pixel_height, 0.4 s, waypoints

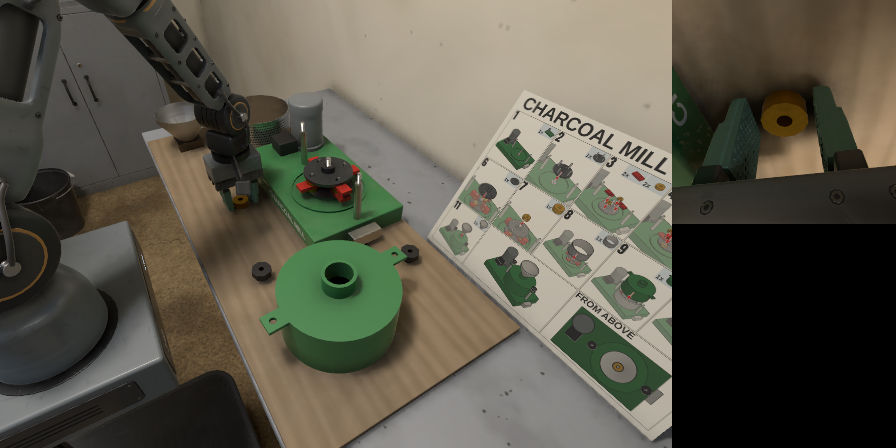R -193 491 618, 0 100 0, -84 0 -54, 42. Base. Camera 521, 0 67 74, 100 -1 0

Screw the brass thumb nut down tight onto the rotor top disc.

R239198027500500500460 B500500500
